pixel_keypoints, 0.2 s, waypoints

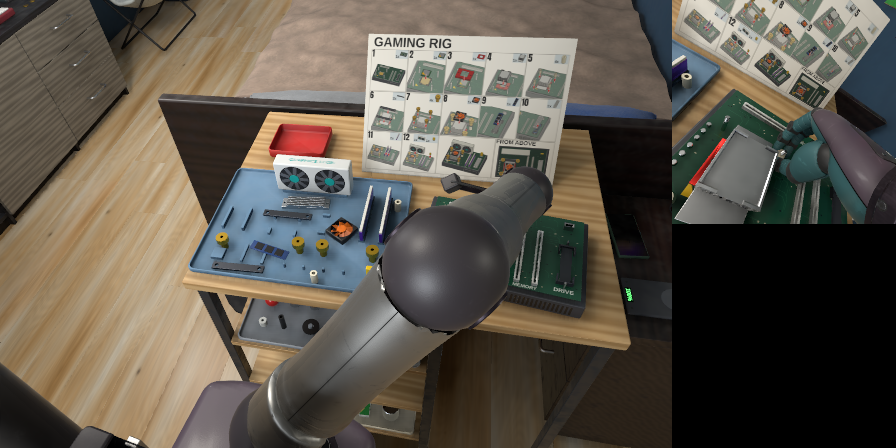R 291 4 920, 2 64 77, 34 -73 60, 6, tips 15 36 125, 24 57 125, 6 56 125, -10 42 58, -22 41 53. Base. Camera 774, -8 -68 -73

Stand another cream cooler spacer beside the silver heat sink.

R669434500653508502655496498t500504499i500499499m500498499r500500500l501500500 B500500500
